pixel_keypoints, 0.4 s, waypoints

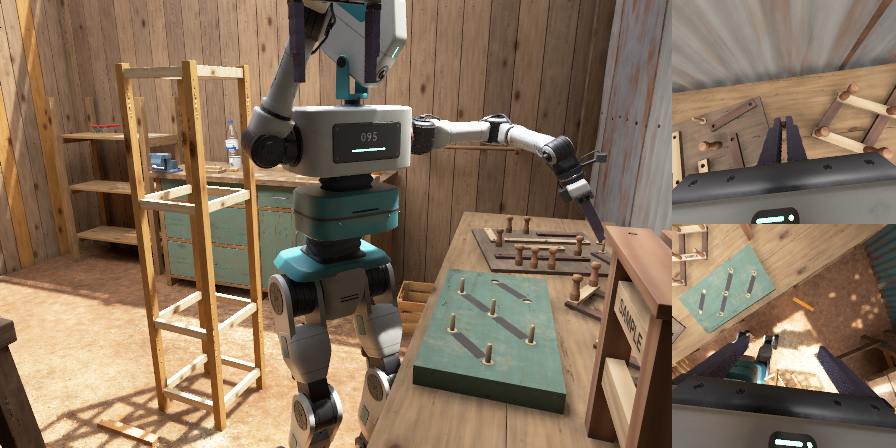R 1 -253 794, 1 96 27, -87 14 -48, 128. L 717 29 1259, 49 87 8, -32 26 -91, 9. Base. Camera 515, -1 -96 -27

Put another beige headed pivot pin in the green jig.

R499164500 L716466440735533429737530421 B500500500
